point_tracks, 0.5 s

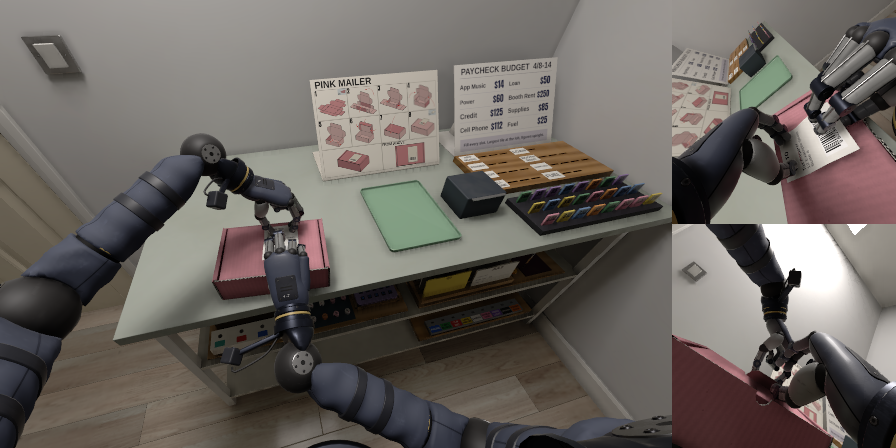R -115 52 555, -15 -37 91, -12 -91 -39, 26, tips 14 24 125, 23 66 126, 6 66 125, -10 40 66, -22 39 60. L -125 7 627, 1 70 71, -97 18 -17, 31, tips 15 -24 124, 24 -70 125, 6 -70 125, -10 -40 66, -21 -39 59. Base. Head -12 45. Camera 1331, 0 -71 -70
0: (276.1, 282.2, 0.446)
1: (280.8, 258.2, 0.564)
2: (276.3, 238.3, 0.546)
3: (0.014, 0.024, 0.125)
4: (0.023, 0.066, 0.126)
5: (0.006, 0.066, 0.125)
6: (-0.010, 0.040, 0.066)
7: (-0.022, 0.039, 0.060)
10: (271.1, 184.1, 0.541)
11: (269.0, 228.2, 0.623)
12: (291.3, 224.2, 0.631)
13: (0.015, -0.024, 0.124)
14: (0.024, -0.070, 0.125)
15: (0.006, -0.070, 0.125)
16: (-0.010, -0.040, 0.066)
17: (-0.021, -0.039, 0.059)
base: (0.000, 0.000, 0.000)
head: (-0.201, 0.779)

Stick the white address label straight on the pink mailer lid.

0: (274.9, 286.3, 0.433)
1: (280.5, 263.6, 0.553)
2: (276.1, 244.0, 0.538)
3: (0.014, 0.028, 0.124)
4: (0.023, 0.065, 0.126)
6: (-0.010, 0.040, 0.065)
10: (270.8, 188.0, 0.549)
11: (269.0, 231.3, 0.630)
12: (291.6, 227.1, 0.638)
13: (0.014, -0.023, 0.125)
16: (-0.010, -0.040, 0.067)
